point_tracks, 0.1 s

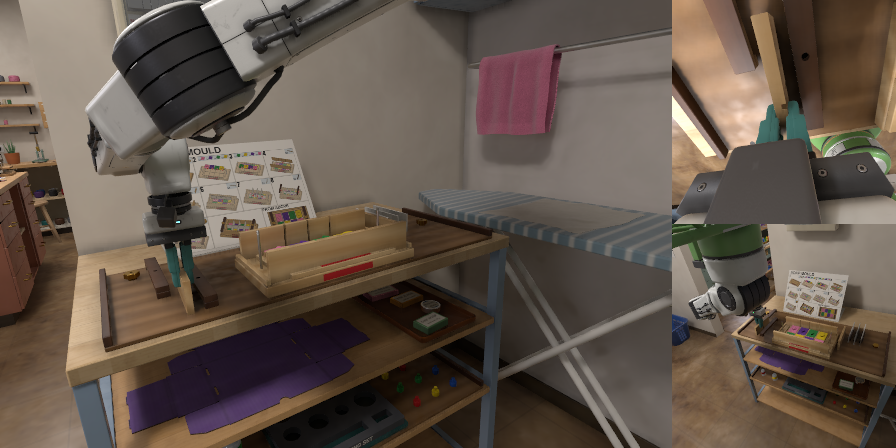R -276 96 702, 4 96 26, 88 -16 45, 11. Base. Camera 1162, -5 -96 -26
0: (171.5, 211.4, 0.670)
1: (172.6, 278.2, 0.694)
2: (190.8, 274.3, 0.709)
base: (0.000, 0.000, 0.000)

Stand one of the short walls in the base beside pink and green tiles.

0: (170.2, 198.4, 0.665)
1: (174.7, 265.5, 0.692)
2: (186.5, 263.2, 0.701)
